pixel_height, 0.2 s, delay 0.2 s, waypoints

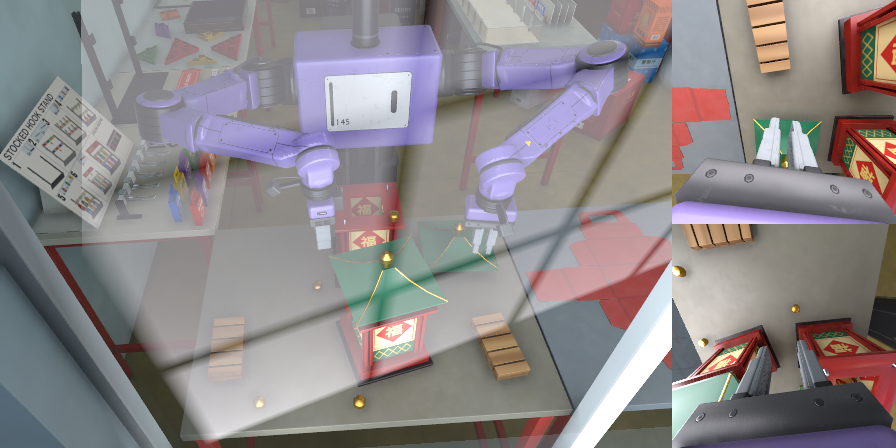R -56 751 747, 1 100 0, -13 0 99, 38. L 283 789 740, 0 100 0, -99 0 14, 16. Base. Camera 971, -3 69 72, 100 4 0

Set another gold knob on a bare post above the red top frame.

R294256182500519501499 L481244182 B500500500
